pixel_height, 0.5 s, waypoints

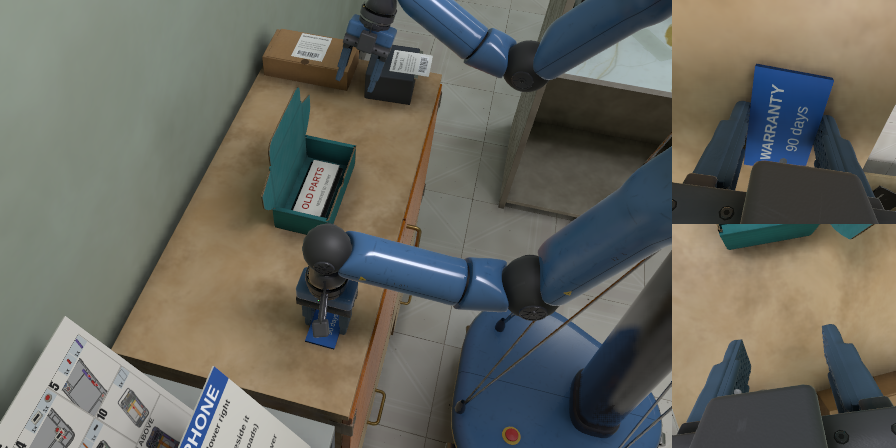R 48 904 1062, -27 93 -26, -94 -19 29, 60. L -10 1027 558, 0 100 0, 96 0 -29, 54. Base. Camera 1040, 0 80 60, 100 -1 0

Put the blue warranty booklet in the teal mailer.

R355078136 L323308043501500500494 B500500500
